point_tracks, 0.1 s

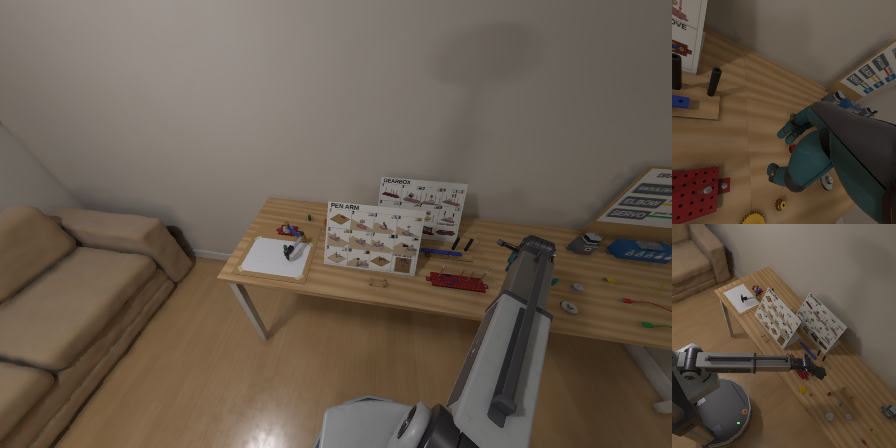R 708 166 910, 1 74 67, 72 -47 51, 40, tips 15 20 122, 24 75 123, 6 75 123, -9 31 78, -18 32 70. Base. Camera 872, 0 -73 -68
0: (525.8, 243.7, 0.830)
1: (506.9, 268.1, 0.895)
2: (511.6, 259.8, 0.926)
3: (0.015, 0.020, 0.122)
4: (0.024, 0.075, 0.123)
5: (0.006, 0.075, 0.123)
6: (-0.009, 0.031, 0.078)
7: (-0.018, 0.032, 0.070)
base: (0.000, 0.000, 0.000)

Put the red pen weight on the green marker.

0: (540.0, 249.7, 0.839)
1: (519.6, 273.1, 0.905)
2: (524.5, 264.9, 0.934)
7: (-0.018, 0.032, 0.071)
